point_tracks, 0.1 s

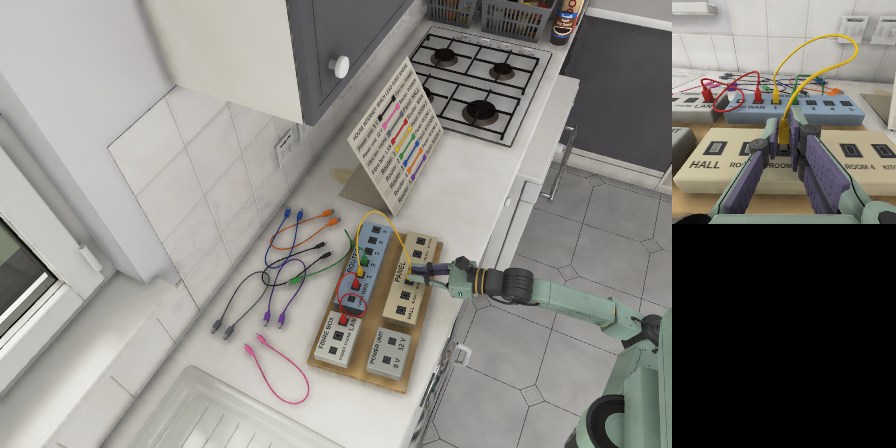R 205 128 1287, -90 -7 43, 32 -77 55, 12. Base. Camera 1197, -6 -61 -79
0: (462.3, 278.4, 1.236)
1: (413.5, 278.1, 1.278)
2: (416.4, 267.8, 1.295)
base: (0.000, 0.000, 0.000)

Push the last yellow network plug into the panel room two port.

0: (461.8, 280.2, 1.242)
1: (413.8, 278.1, 1.288)
2: (415.6, 271.5, 1.299)
